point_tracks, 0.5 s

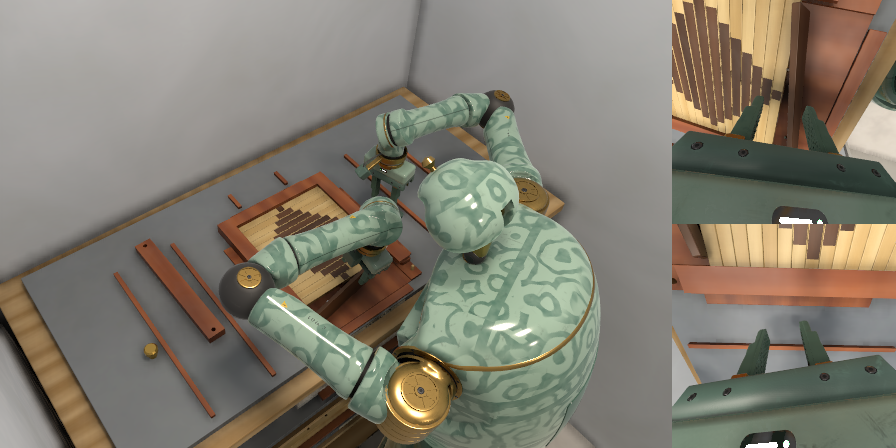R 115 -64 1435, -5 65 76, -80 -48 36, 40. L 42 95 1303, -19 48 86, 57 77 -30, 52. Base. Camera 1137, 5 -65 -76
0: (389.1, 159.1, 1.344)
1: (393.8, 202.0, 1.424)
2: (372.9, 190.3, 1.446)
10: (367.9, 241.8, 1.200)
11: (364.3, 280.2, 1.292)
12: (345.2, 254.0, 1.314)
base: (0.000, 0.000, 0.000)

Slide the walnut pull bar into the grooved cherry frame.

0: (389.3, 159.2, 1.343)
1: (394.0, 202.0, 1.423)
2: (373.0, 190.3, 1.445)
10: (319.1, 236.1, 1.183)
11: (316.6, 278.7, 1.268)
12: (308.7, 249.1, 1.301)
